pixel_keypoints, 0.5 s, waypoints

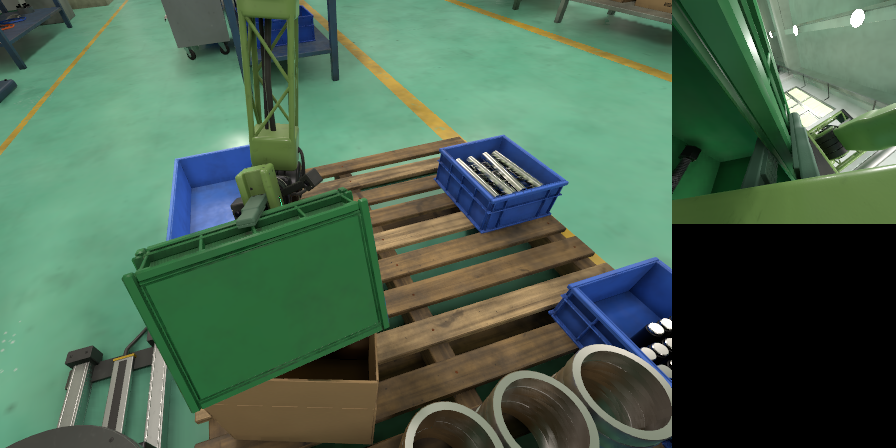R -105 13 394, 2 37 -93, -20 -91 -37, 15. Camera 977, -5 -72 -70

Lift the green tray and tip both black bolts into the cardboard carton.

R429472537412514527407492547
